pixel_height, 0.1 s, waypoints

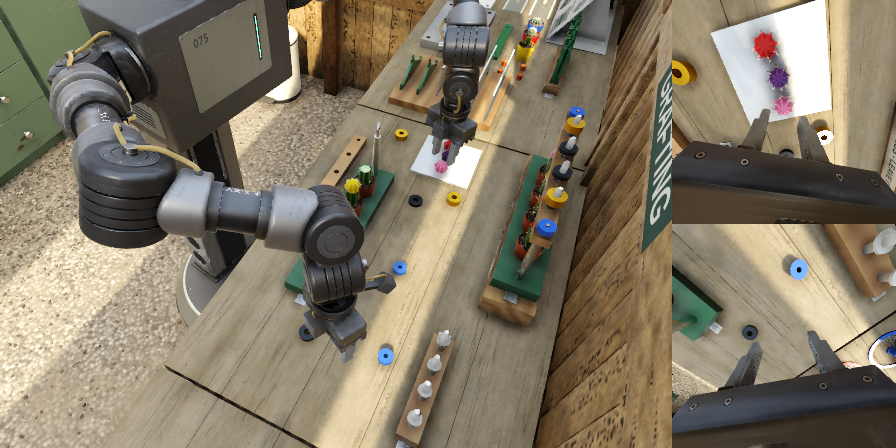R -6 735 342, 0 100 1, 56 1 -83, 64. L 261 783 847, 0 100 0, 62 0 -79, 39. Camera 847, 0 78 63, 100 0 0

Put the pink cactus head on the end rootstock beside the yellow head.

R333337112 L443153062500500500500
